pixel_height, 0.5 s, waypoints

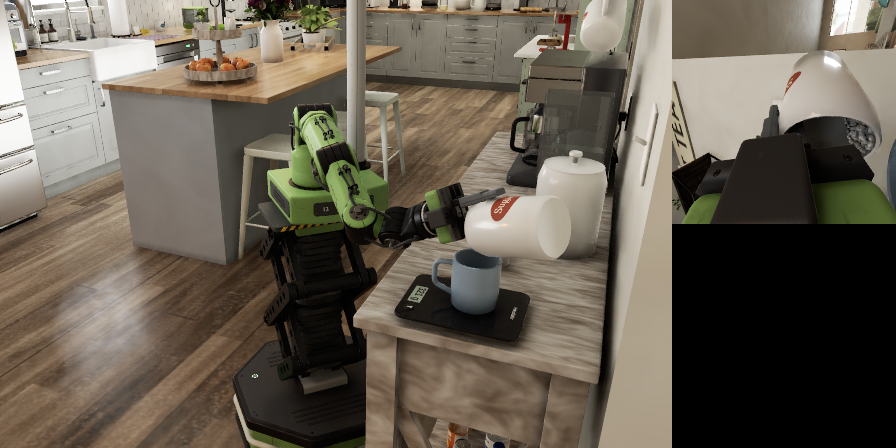R 262 362 927, 67 -47 -57, 30 88 -37, 12. Camera 593, 0 40 92, 100 1 0

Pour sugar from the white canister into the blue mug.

R512201237532500526488
